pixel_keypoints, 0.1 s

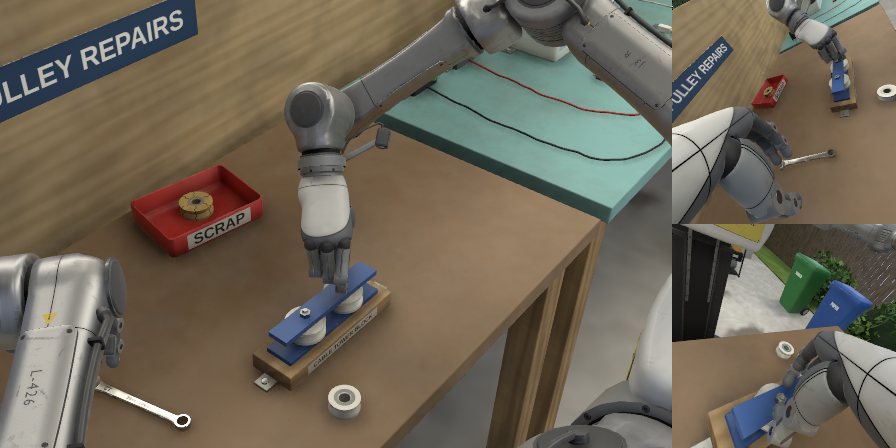R 10 76 1177, 11 82 56, -5 57 -82, 12, tips 17 31 122, 18 71 124, 7 47 79, -11 43 70. L -257 162 899, -1 79 61, -8 61 -79, 43, tips 14 -21 134, 26 -80 135, 7 -81 135, -11 -43 71. Base. Camera 861, 1 -79 -61

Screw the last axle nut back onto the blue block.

R494480494500569500512591499t500499500i500499500m499500501r500500501 L239601500249763498270691502t500500500i500500500m500500500r500500500 B500500500
